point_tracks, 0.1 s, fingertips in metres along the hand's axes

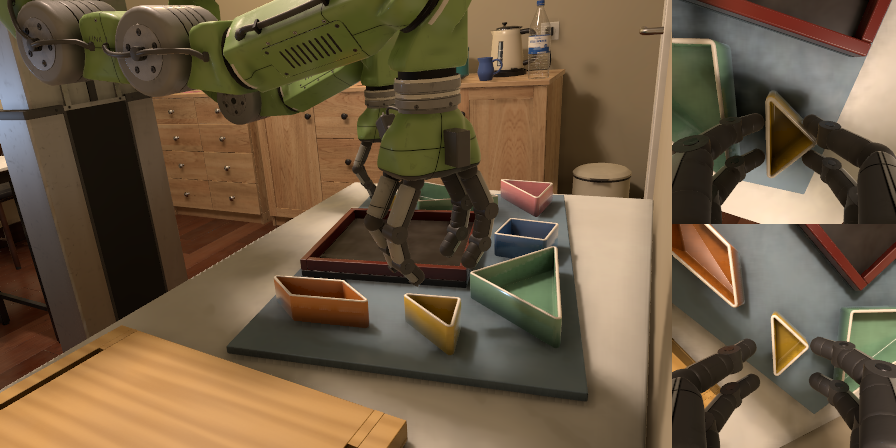R 98 33 543, 9 94 34, 90 -22 38, 47, tips 18 -32 147, 18 31 147, -18 31 147, -18 -31 147. L 94 -66 982, 9 94 33, -99 5 11, 34, tips 18 24 147, 18 -26 146, -18 -26 146, -18 26 147. Base. Camera 318, -9 -94 -33
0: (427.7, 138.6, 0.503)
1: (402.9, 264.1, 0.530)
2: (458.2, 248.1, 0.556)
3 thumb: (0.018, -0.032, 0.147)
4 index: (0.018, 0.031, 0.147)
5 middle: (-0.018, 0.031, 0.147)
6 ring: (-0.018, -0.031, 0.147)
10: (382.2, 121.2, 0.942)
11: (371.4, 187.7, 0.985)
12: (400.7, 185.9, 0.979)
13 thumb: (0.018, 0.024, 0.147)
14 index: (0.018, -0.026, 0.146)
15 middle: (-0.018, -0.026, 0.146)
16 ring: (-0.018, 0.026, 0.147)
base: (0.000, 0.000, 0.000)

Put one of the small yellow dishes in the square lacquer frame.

0: (427.4, 138.7, 0.503)
1: (402.5, 264.2, 0.530)
2: (458.1, 248.1, 0.556)
4 index: (0.018, 0.032, 0.147)
5 middle: (-0.018, 0.032, 0.147)
6 ring: (-0.018, -0.032, 0.147)
10: (382.0, 123.3, 0.943)
11: (377.3, 189.3, 0.985)
12: (394.9, 188.1, 0.981)
13 thumb: (0.018, 0.010, 0.142)
14 index: (0.018, -0.006, 0.139)
15 middle: (-0.018, -0.006, 0.139)
16 ring: (-0.018, 0.005, 0.140)
